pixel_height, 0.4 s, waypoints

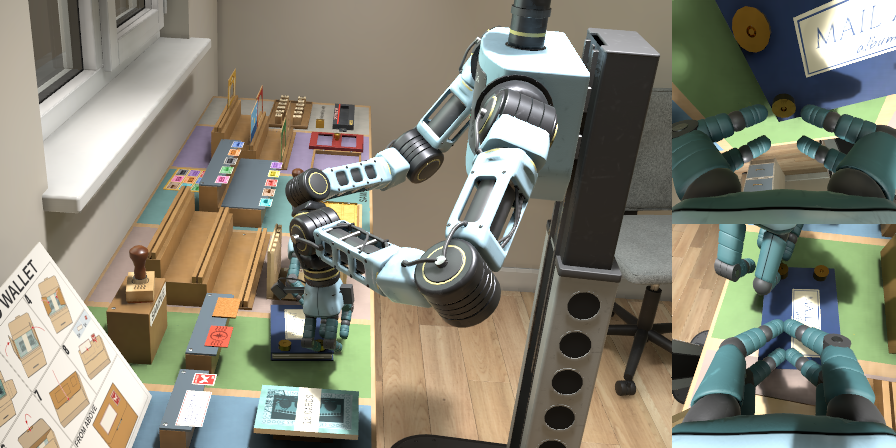R -3 751 1265, 8 71 -70, -99 0 -12, 0, tips 18 -6 130, 19 7 130, -19 8 130, -19 -5 130. L 35 774 1146, 16 99 -4, 26 0 97, 28, tips 19 22 109, 19 -22 109, -19 -21 109, -19 21 109. Base. Camera 795, 2 42 90, 100 -6 0

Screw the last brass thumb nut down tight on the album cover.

R311300041500500500500t500501499i500497498m500497499r500503499 L329345014500406500501t500500500i500500500m500500500r500500500 B500500500
